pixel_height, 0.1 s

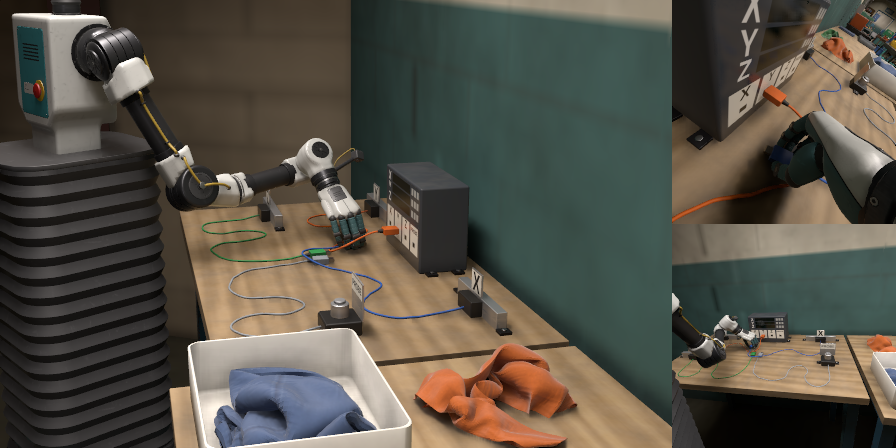R 41 623 2023, 20 98 9, 40 0 -92, 22, tips 15 28 124, 21 65 125, 4 66 125, -13 61 122, -28 62 109. Base. Camera 641, 0 28 96, 100 1 0

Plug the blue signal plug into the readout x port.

R354240017500500500484t502518494i499490497m500496499r500499500l500499500
